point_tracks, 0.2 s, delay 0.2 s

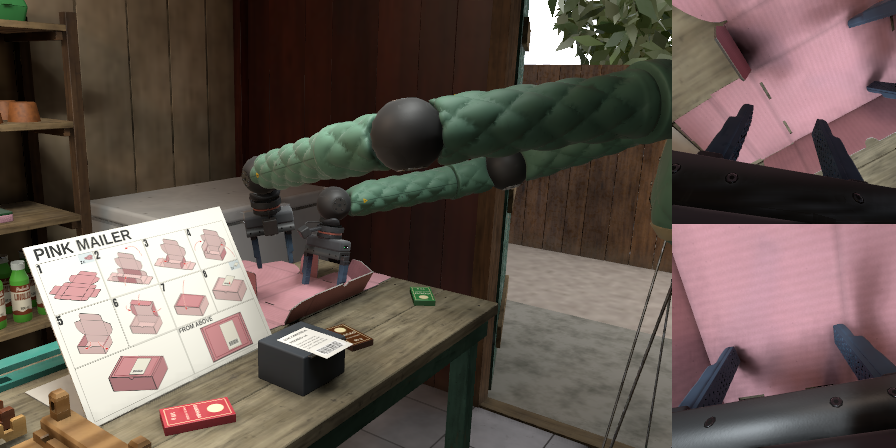R -35 154 1591, -14 99 7, -80 -16 58, 99. L -144 85 1461, 11 94 33, 97 -17 15, 63. Base. Camera 538, 2 -97 -23
0: (328.1, 237.0, 1.582)
1: (340.2, 288.2, 1.556)
2: (303.6, 278.3, 1.626)
10: (266.5, 210.8, 1.421)
11: (291.2, 255.8, 1.467)
12: (256.3, 262.0, 1.455)
base: (0.000, 0.000, 0.000)

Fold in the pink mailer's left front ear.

0: (328.1, 245.2, 1.588)
1: (340.2, 296.3, 1.561)
2: (303.5, 286.1, 1.631)
10: (275.3, 213.6, 1.377)
11: (297.9, 263.9, 1.407)
12: (262.1, 264.6, 1.417)
